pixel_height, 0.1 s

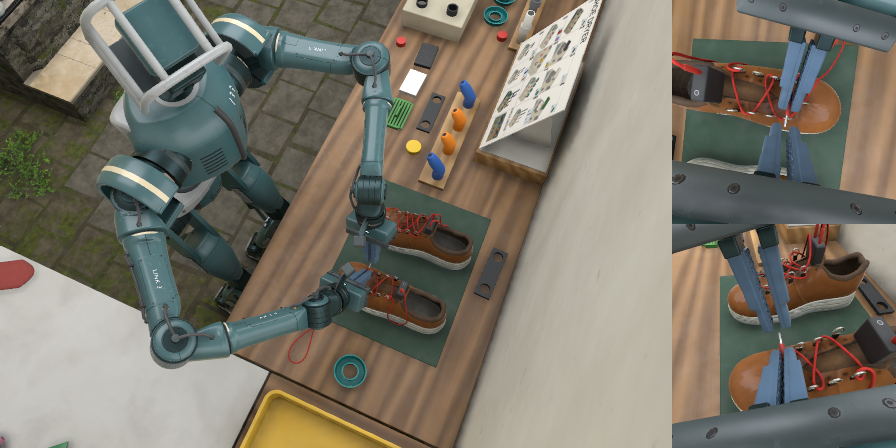R 42 1288 467, 52 60 61, 84 -22 -50, 4. L 60 1265 506, 4 93 -37, -84 23 49, 8. Base. Camera 1392, -2 90 43, 100 2 0

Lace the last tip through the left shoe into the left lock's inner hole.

R364274105494500502497 L372254129493500498501 B500500500
